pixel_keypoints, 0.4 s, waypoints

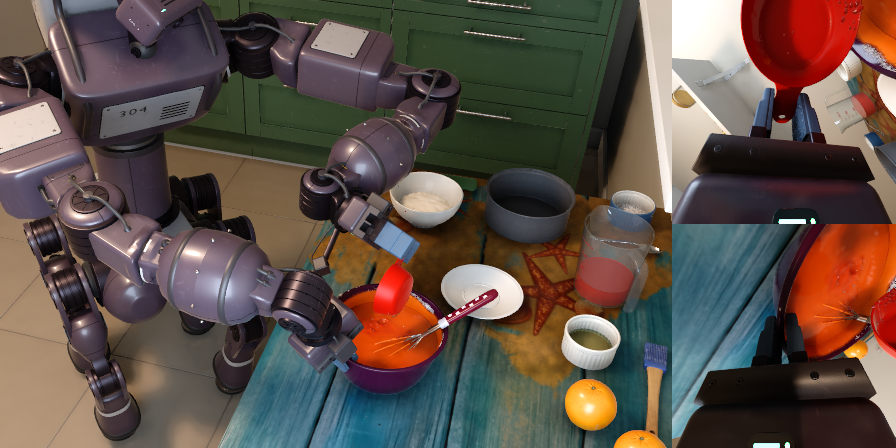R 9 201 1202, 32 55 77, 69 -69 21, 10. L 108 37 1229, 77 50 -40, 33 22 92, 25. Camera 1724, 2 -80 -60

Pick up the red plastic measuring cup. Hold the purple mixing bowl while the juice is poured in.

R478640500499702500510684499 L505486521563532495558526515
